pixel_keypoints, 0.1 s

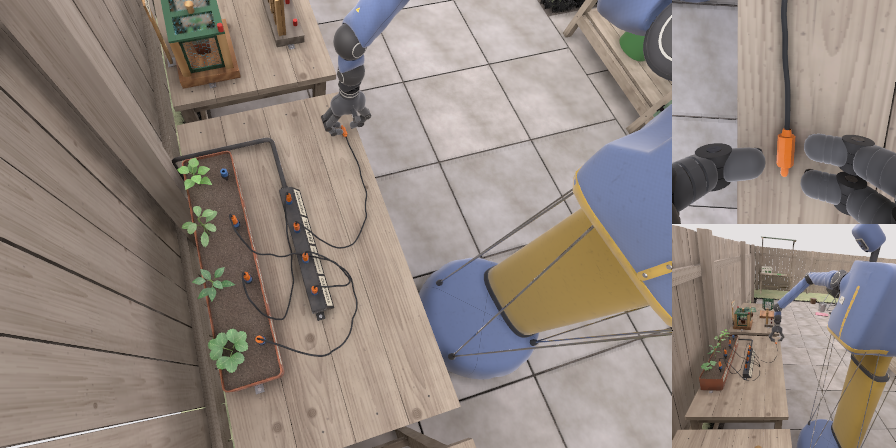R 33 -327 1358, -4 38 93, -96 25 -14, 28, tips 0 -26 159, 15 24 160, -15 24 160. Base. Camera 1170, 5 -37 -93

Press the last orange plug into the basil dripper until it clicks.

R510325508513357507503360508t500500500i500501500m500500501 B500500500
